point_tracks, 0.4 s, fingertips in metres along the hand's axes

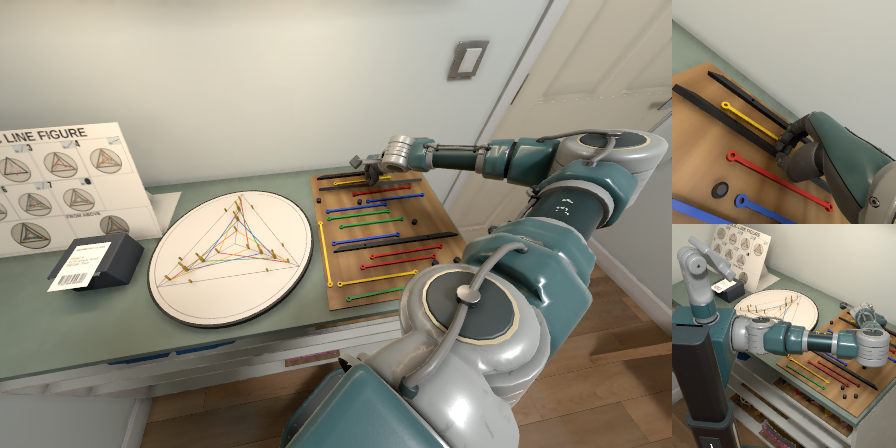R 118 -139 752, -1 56 83, -16 -82 56, 0, tips 15 43 121, 23 57 124, 6 59 125, -9 40 58, -20 38 54. Base. Head -45 51. Camera 527, 0 -63 -78
0: (375.9, 152.0, 0.653)
1: (371.0, 183.6, 0.747)
2: (369.5, 179.3, 0.758)
3 thumb: (0.015, 0.043, 0.121)
4 index: (0.023, 0.057, 0.124)
5 middle: (0.006, 0.059, 0.125)
6 ring: (-0.009, 0.040, 0.058)
7 little: (-0.020, 0.038, 0.054)
base: (0.000, 0.000, 0.000)
head: (-0.784, 0.892)

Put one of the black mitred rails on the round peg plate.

0: (376.5, 148.6, 0.644)
1: (371.5, 181.2, 0.737)
2: (370.0, 176.9, 0.748)
3 thumb: (0.017, 0.059, 0.113)
4 index: (0.021, 0.046, 0.119)
5 middle: (0.005, 0.047, 0.118)
7 little: (-0.019, 0.038, 0.054)
head: (-0.782, 0.891)
